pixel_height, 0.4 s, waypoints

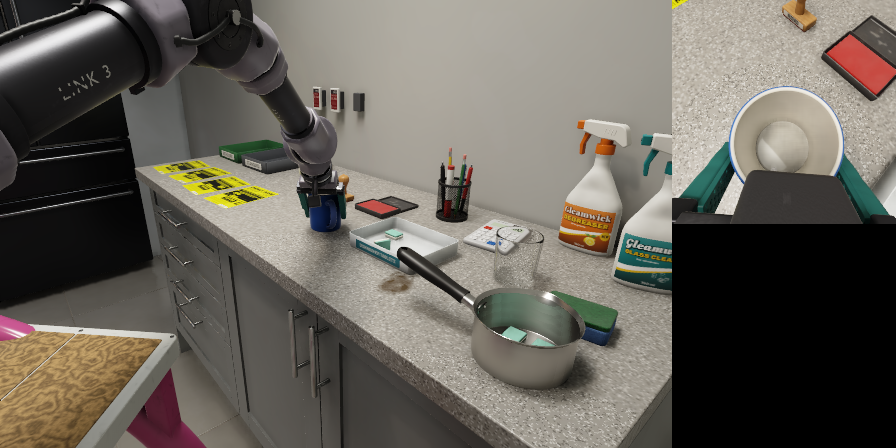R -31 354 965, 9 83 55, 99 0 -16, 76. Camera 395, -1 37 93, 100 2 0

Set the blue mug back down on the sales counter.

R325213037500500500504
